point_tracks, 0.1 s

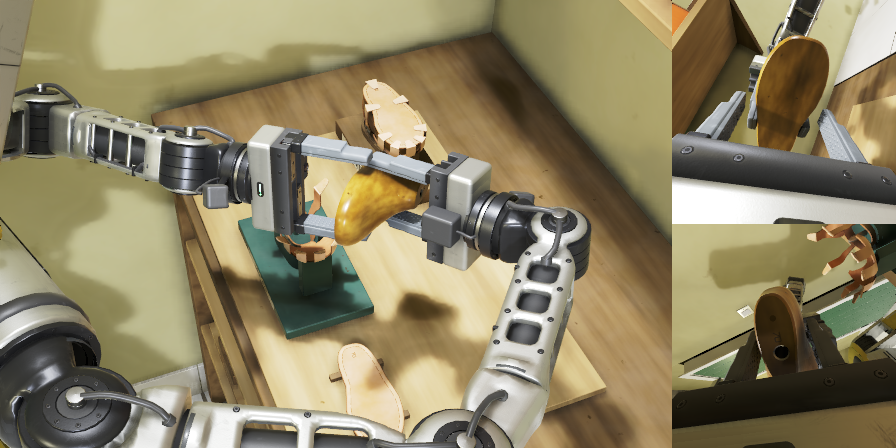R 49 -41 1055, -82 -30 48, 1 84 54, 52. L 25 -32 1043, 94 18 -29, 1 83 55, 85. Base. Camera 1004, 0 -68 -73
0: (477.4, 217.8, 0.997)
1: (379.8, 156.7, 1.035)
2: (379.0, 213.0, 1.074)
10: (257.0, 175.7, 1.078)
11: (358.4, 234.2, 1.072)
12: (358.6, 151.3, 1.014)
base: (0.000, 0.000, 0.000)

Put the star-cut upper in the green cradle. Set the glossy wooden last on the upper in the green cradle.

0: (477.4, 217.7, 0.997)
1: (379.7, 160.4, 1.038)
2: (379.0, 209.1, 1.072)
10: (256.8, 175.3, 1.077)
11: (358.2, 219.0, 1.061)
12: (358.5, 167.5, 1.025)
